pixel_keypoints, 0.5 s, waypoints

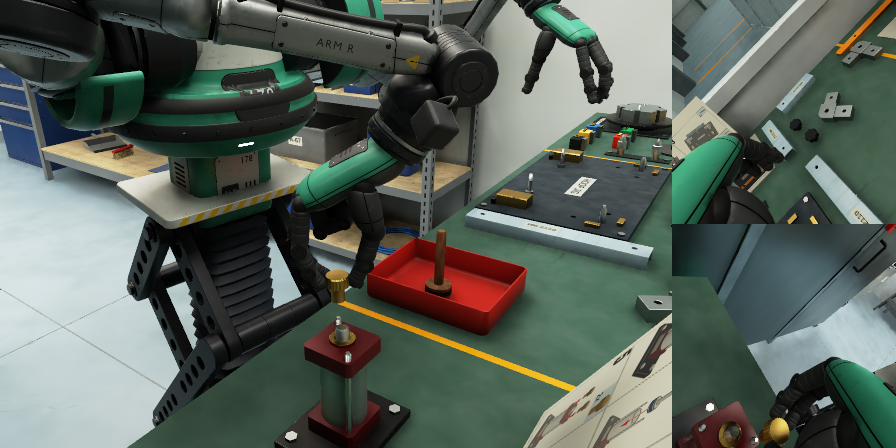R 0 49 550, 3 92 40, -99 -3 13, 18, tips 15 29 124, 24 63 125, 6 60 125, -10 43 56, -22 42 51. L 366 -217 925, 3 92 40, -66 -28 70, 96, tips 15 12 123, 21 -106 124, 4 -106 125, -12 -107 122, -28 -104 102. Base. Camera 435, -2 -92 -40

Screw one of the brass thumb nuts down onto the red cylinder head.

R496395501512573503487572499t499510497i499495498m500495498r500500500l501500500 L732184500690294500756307501 B499499500
